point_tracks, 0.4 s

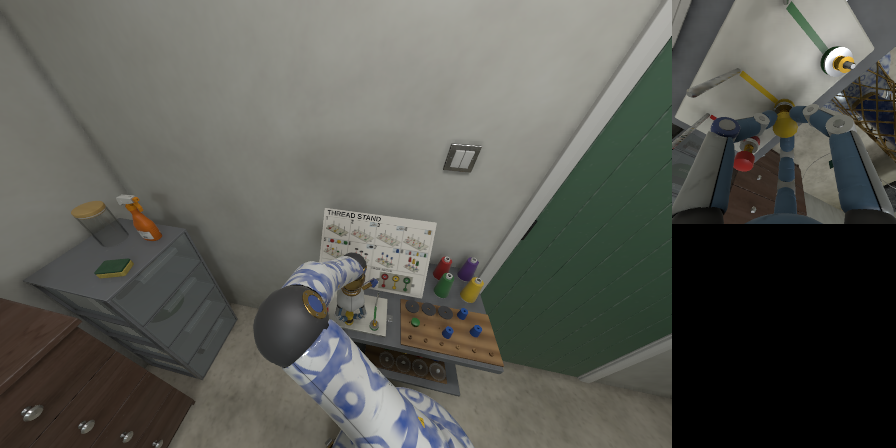R 45 306 763, 0 77 64, 0 64 -77, 21, tips 0 -17 146, 19 5 146, -14 13 146. Base. Camera 785, 0 -76 -65
0: (349.8, 292.9, 0.686)
1: (348.0, 307.4, 0.778)
2: (348.6, 318.8, 0.747)
3: (0.000, -0.017, 0.146)
4: (0.019, 0.005, 0.146)
5: (-0.014, 0.013, 0.146)
base: (0.000, 0.000, 0.000)

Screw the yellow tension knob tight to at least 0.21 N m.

0: (349.9, 291.9, 0.683)
1: (348.1, 305.7, 0.777)
2: (349.0, 318.7, 0.742)
3: (0.000, -0.021, 0.146)
4: (0.022, 0.007, 0.147)
5: (-0.017, 0.014, 0.147)
